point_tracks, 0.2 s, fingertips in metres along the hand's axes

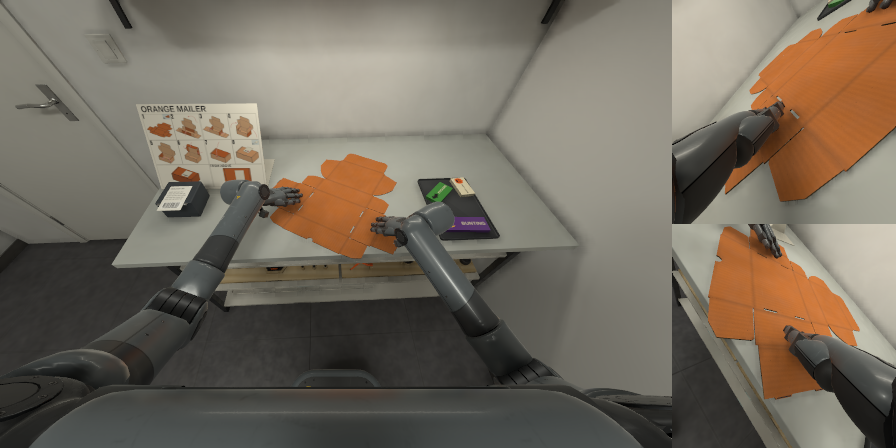R 184 70 731, 6 72 69, -41 -62 67, 30, tips 58 103 74, 33 142 98, 6 157 96, -22 144 97. L -204 -41 845, 3 58 82, -58 68 -46, 30, tips 58 -103 74, 33 -143 96, 6 -156 97, -22 -145 96. Base. Head 0 52. Camera 1444, 0 -62 -79
0: (396.1, 217.3, 0.647)
1: (396.0, 249.6, 0.714)
2: (387.1, 239.3, 0.748)
3 thumb: (0.058, 0.103, 0.074)
4 index: (0.033, 0.142, 0.098)
5 middle: (0.006, 0.157, 0.096)
6 ring: (-0.022, 0.144, 0.097)
10: (272.8, 189.9, 0.747)
11: (276.3, 216.5, 0.833)
12: (285.5, 207.8, 0.856)
13 thumb: (0.058, -0.103, 0.074)
14 index: (0.033, -0.143, 0.096)
15 middle: (0.006, -0.156, 0.097)
16 ring: (-0.022, -0.145, 0.096)
base: (0.000, 0.000, 0.000)
head: (-0.001, 0.908)

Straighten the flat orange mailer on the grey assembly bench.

0: (398.7, 221.0, 0.649)
1: (399.5, 252.7, 0.715)
2: (389.9, 243.3, 0.747)
4 index: (0.033, 0.143, 0.095)
5 middle: (0.006, 0.152, 0.102)
6 ring: (-0.022, 0.145, 0.096)
10: (270.5, 200.2, 0.726)
11: (274.4, 226.9, 0.810)
12: (282.7, 217.9, 0.835)
13 thumb: (0.059, -0.103, 0.074)
14 index: (0.033, -0.143, 0.093)
15 middle: (0.006, -0.149, 0.105)
16 ring: (-0.022, -0.143, 0.098)
head: (-0.002, 0.907)
